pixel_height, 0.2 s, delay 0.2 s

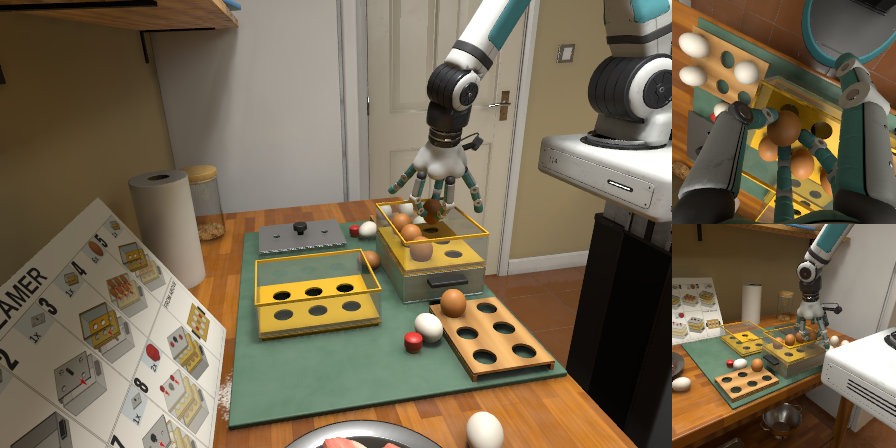R 189 321 854, -4 97 25, -36 22 -91, 35, tips 0 -25 147, 89 -29 145, 15 21 147, -15 21 147, -95 -31 143. Base. Camera 459, -2 38 92, 100 4 0

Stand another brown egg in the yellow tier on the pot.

R431214115499500499485t500513494i500500500m494492496r506491495l495498496 B500500500
